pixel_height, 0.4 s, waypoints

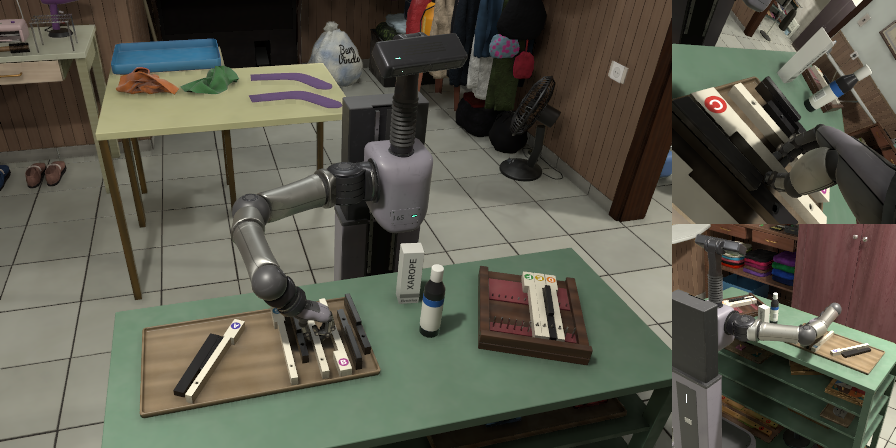R -30 916 937, 0 100 0, 97 0 24, 13, tips 12 25 105, 20 51 106, 5 51 106, -8 33 56. Base. Camera 945, 1 55 83, 100 -2 0

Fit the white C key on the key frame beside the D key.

R315334029500500500487t502519494i499494498m500492497r500500497
